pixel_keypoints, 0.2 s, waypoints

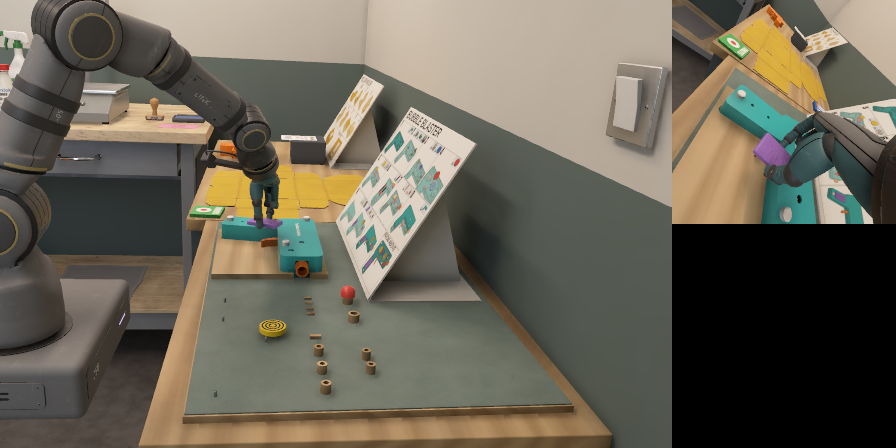R -133 -9 1187, -5 95 30, 30 -27 91, 17, tips 13 19 104, 13 60 105, 6 37 53. Base. Camera 442, 5 -95 -30

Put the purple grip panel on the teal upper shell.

R417388552415480557418475545t501511498i501490498m500500500 B500500500
